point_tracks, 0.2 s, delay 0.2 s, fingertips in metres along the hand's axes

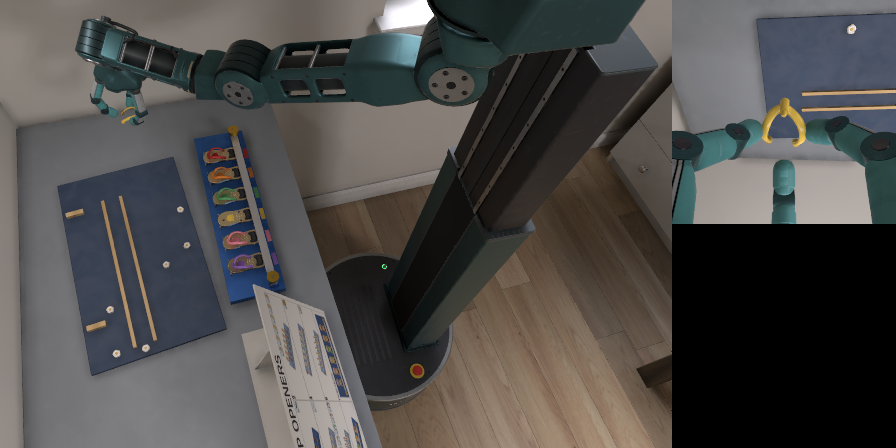R -454 -243 1101, -27 53 81, -15 80 -58, 35, tips 0 -28 153, 24 14 153, -19 11 151. Base. Camera 1135, 9 -49 -87
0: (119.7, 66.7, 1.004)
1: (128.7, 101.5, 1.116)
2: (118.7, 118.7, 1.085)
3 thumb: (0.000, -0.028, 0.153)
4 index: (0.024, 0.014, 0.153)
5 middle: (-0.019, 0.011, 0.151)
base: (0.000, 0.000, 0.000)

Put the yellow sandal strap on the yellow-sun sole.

0: (133.0, 76.8, 1.022)
1: (137.5, 114.8, 1.127)
2: (125.0, 124.1, 1.101)
3 thumb: (0.000, -0.024, 0.151)
4 index: (0.019, 0.010, 0.151)
5 middle: (-0.018, 0.010, 0.151)
